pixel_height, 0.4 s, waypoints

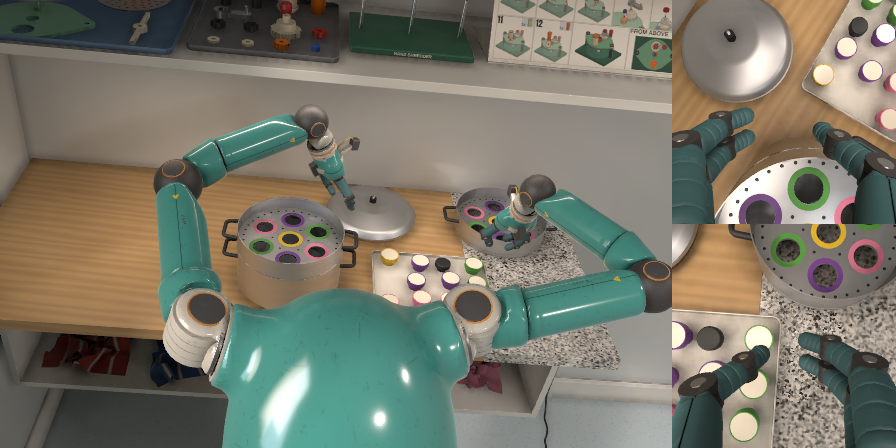R 482 986 1257, -4 91 41, 99 -2 12, 26, tips 0 -22 146, 12 21 147, -12 21 147. L 107 922 1301, 37 91 20, 46 0 -89, 54, tips 0 36 146, 12 -35 146, -12 -35 147. Base. Camera 1097, 6 61 79, 100 -10 0

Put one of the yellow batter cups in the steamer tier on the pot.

R498241111t500500500i500500500m500500500 L342195175499501500499t500501500i500501501m500501500 B493431521
